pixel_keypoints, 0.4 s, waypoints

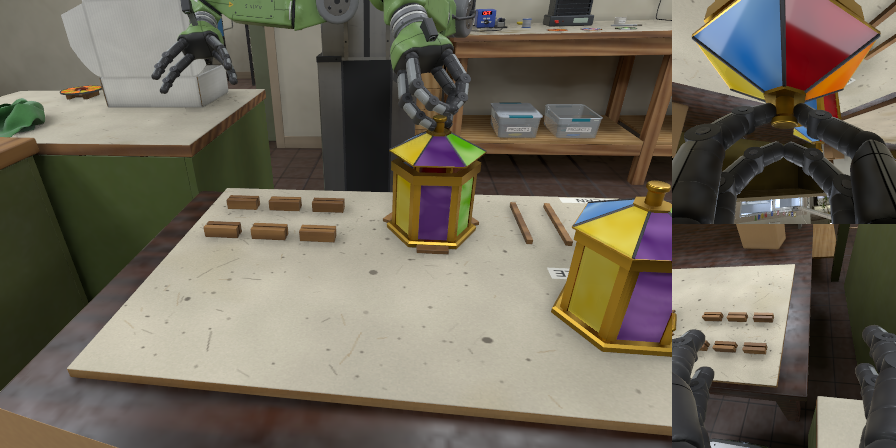R -288 -302 906, 6 85 -52, -99 11 7, 126, tips 18 -74 147, 18 74 147, -18 74 147, -18 -74 147. L 162 -166 668, 26 93 -25, 94 -19 27, 11, tips 19 14 147, 18 -13 146, -18 -6 144, -18 6 144. Base. Camera 395, -4 -88 -48

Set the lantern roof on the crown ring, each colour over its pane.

R366224500 L580241502610338500598340505t500493497i501512496m500505498r500495498 B500500500
